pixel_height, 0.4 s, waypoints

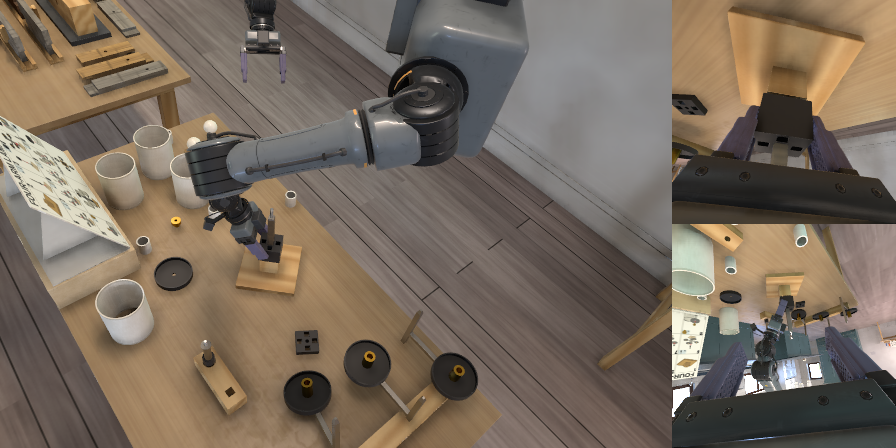R -103 797 1149, 11 62 -78, 99 0 14, 94. L -63 1035 749, 47 88 -4, 9 0 100, 58. Base. Camera 1145, 10 77 63, 99 -12 0

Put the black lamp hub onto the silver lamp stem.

R263077348 L263244108500500500520 B500500500
